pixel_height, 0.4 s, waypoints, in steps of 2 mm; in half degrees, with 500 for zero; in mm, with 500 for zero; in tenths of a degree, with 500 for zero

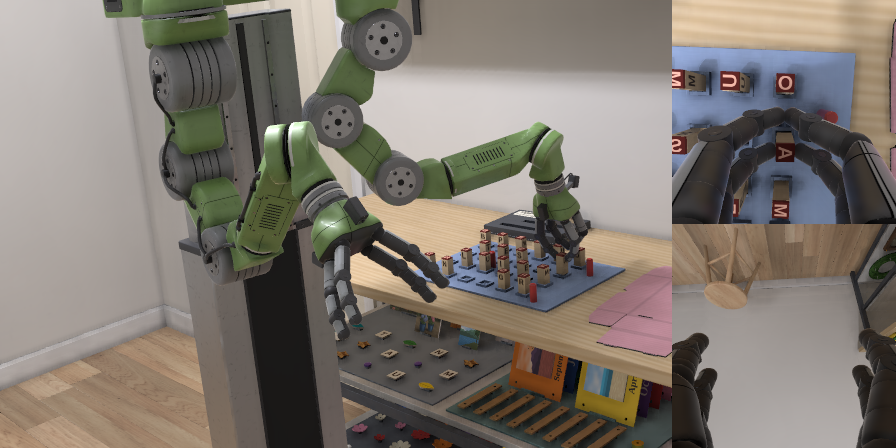R 25 435 1104, 44 71 -55, 77 0 63, 126, tips 18 -74 147, 18 74 147, -18 74 147, -18 -74 147. L 419 657 1878, 21 96 20, 67 0 -74, 0, tips 18 7 145, 18 -7 146, -18 -14 146, -18 17 147. Base. Camera 1518, -3 28 96, 99 10 0

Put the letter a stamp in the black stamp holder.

R391303541500500500500 L562222456500473500500t500498499i500502499m500506498r500494498
